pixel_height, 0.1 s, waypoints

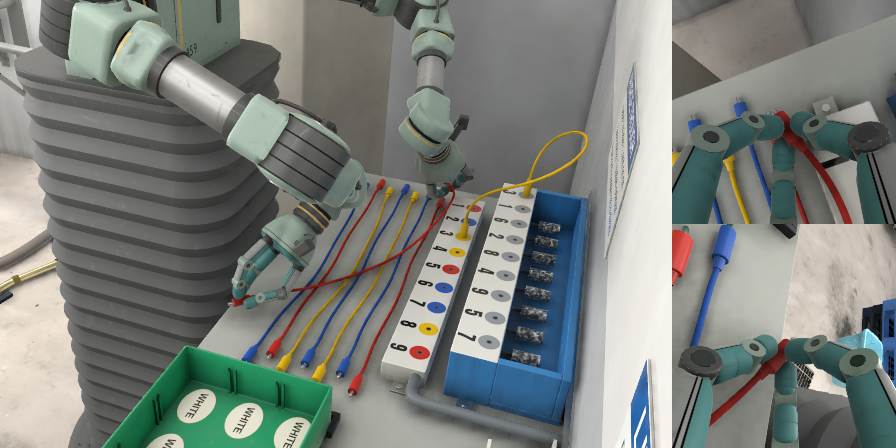R -120 683 898, -63 60 -49, -77 -38 52, 10, tips 0 -14 147, 8 5 145, -12 9 146. L 258 667 1275, 34 75 57, 94 -22 -27, 10, tips 0 14 146, 8 -4 144, -13 -8 146. Base. Camera 730, 2 52 85, 100 -4 0

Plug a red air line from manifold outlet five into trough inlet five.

R290291089490483463490t500503499i501501500m503496498 L448182063501500501490t500497499i501499500m503505498 B500500500
